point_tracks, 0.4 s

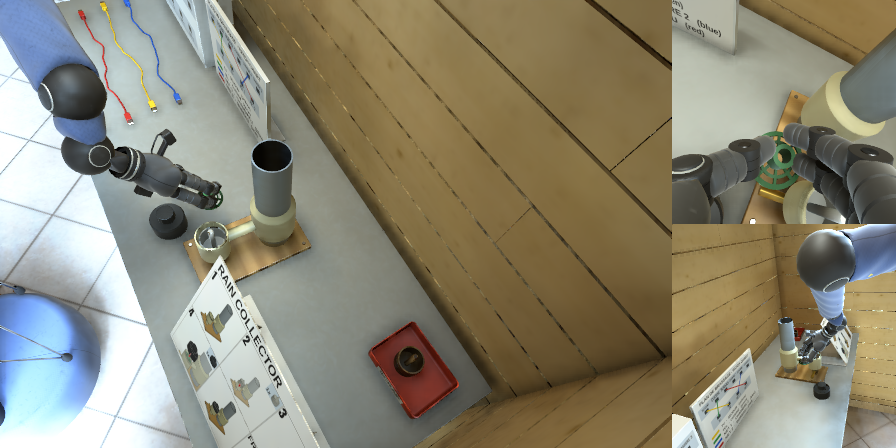R -284 -77 922, 48 16 86, 72 49 -49, 10, tips 0 -19 176, 15 9 177, -15 18 178. Base. Camera 971, 12 -49 -87
0: (160.1, 173.6, 0.819)
1: (202.0, 184.8, 0.930)
2: (209.7, 191.0, 0.915)
3: (0.000, -0.019, 0.176)
4: (0.015, 0.009, 0.177)
5: (-0.015, 0.018, 0.178)
base: (0.000, 0.000, 0.000)

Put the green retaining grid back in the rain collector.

0: (154.4, 195.0, 0.767)
1: (202.3, 209.2, 0.872)
2: (206.8, 214.5, 0.861)
3: (0.000, -0.017, 0.175)
4: (0.015, 0.008, 0.177)
5: (-0.015, 0.015, 0.177)
